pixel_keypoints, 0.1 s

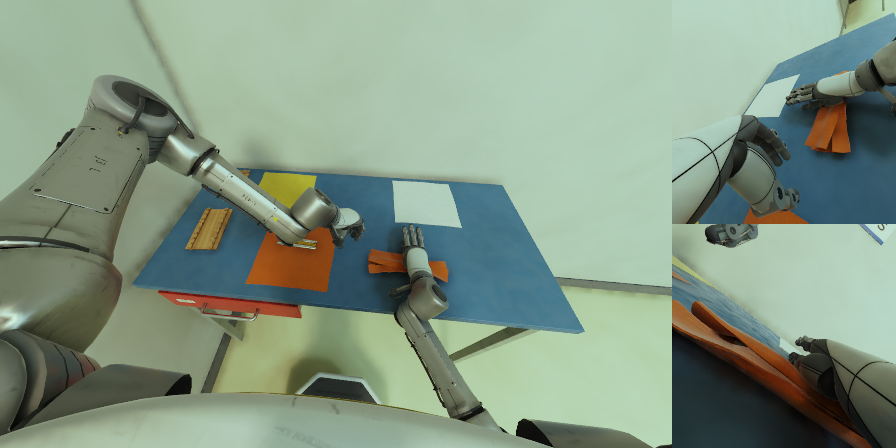R 248 123 804, 6 15 99, 8 -99 15, 40, tips 30 104 101, 29 155 104, 5 165 110, -19 157 105. L 39 53 703, -1 65 76, -77 48 -42, 40, tips 14 -23 134, 25 -79 135, 6 -79 135, -11 -79 132. Base. Head 6 50. Camera 795, 0 -64 -77

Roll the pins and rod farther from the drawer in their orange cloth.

R577553491567563494568542492t500500499i501499500m500500500r500500501 L514485500503532497519515503t500501500i500500500m500500500r500500500 B500500500 E500500
